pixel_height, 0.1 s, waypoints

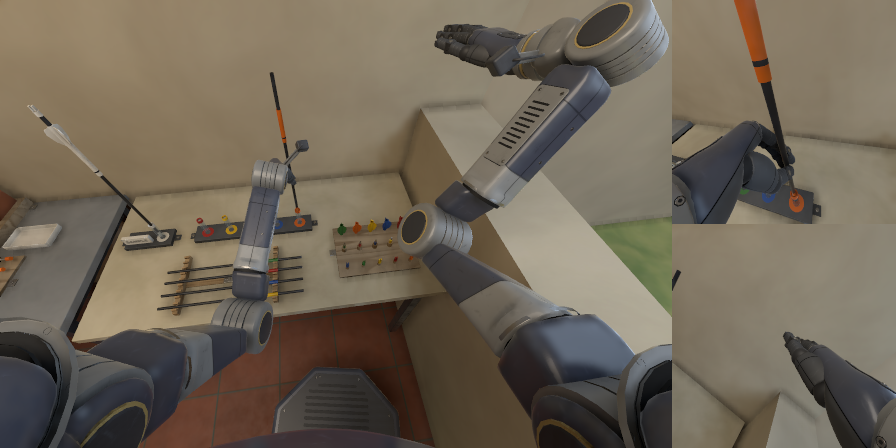R 232 238 508, -15 88 45, -27 -47 84, 29, tips 55 104 74, 27 141 100, 5 153 102, -18 145 97, -40 123 85. L -137 550 569, 33 88 34, 64 6 -76, 0, tips 15 -39 124, 24 -53 125, 7 -56 125, -10 -40 59, -20 -38 54. Base. Camera 789, 0 81 59, 100 0 0

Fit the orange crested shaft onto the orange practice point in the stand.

R454084551499501500499t500501500i500502497m500500500r500500500l500500500 L293189194499500498501t502489496i499505498m500506497r500500500l501500500 B500500500
